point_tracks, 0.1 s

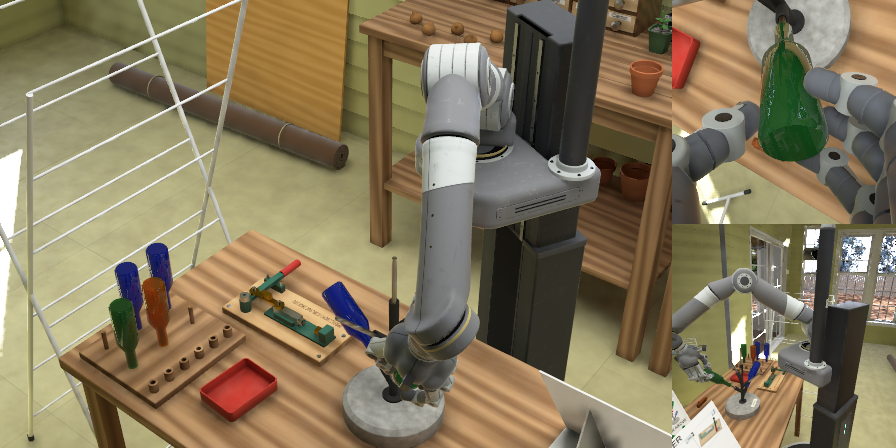R 115 248 1578, -12 40 91, 90 43 -7, 40, tips 0 -28 175, 30 22 176, 0 36 179, -30 17 175. Base. Camera 1388, -3 -82 -58
0: (418.5, 352.4, 1.469)
1: (387.9, 364.1, 1.581)
2: (420.7, 380.1, 1.576)
3: (0.000, -0.028, 0.175)
4: (0.030, 0.022, 0.176)
5: (0.000, 0.036, 0.179)
6: (-0.030, 0.017, 0.175)
base: (0.000, 0.000, 0.000)

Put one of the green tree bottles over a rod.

0: (416.9, 355.5, 1.487)
1: (390.8, 367.5, 1.599)
2: (415.1, 379.3, 1.596)
3: (0.000, -0.004, 0.166)
4: (0.030, 0.011, 0.172)
5: (0.000, 0.005, 0.169)
6: (-0.030, 0.016, 0.175)
